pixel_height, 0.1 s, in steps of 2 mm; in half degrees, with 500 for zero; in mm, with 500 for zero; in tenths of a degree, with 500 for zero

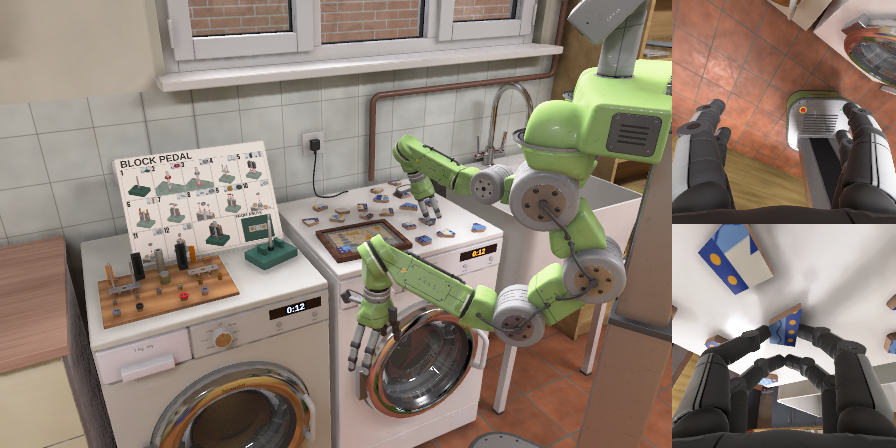R 315 729 1563, 38 92 -1, 3 0 100, 26, tips 18 -21 146, 18 21 146, -18 7 141, -18 -6 141. L 83 793 966, 0 100 0, 55 0 83, 126, tips 18 74 147, 18 -74 147, -18 -74 147, -18 74 147. Base. Camera 1603, 0 43 90, 100 1 0

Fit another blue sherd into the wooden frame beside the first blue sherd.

R432211447500495499485t500508498i500490498m500505503r500495503 L374350405500500500500 B500500500
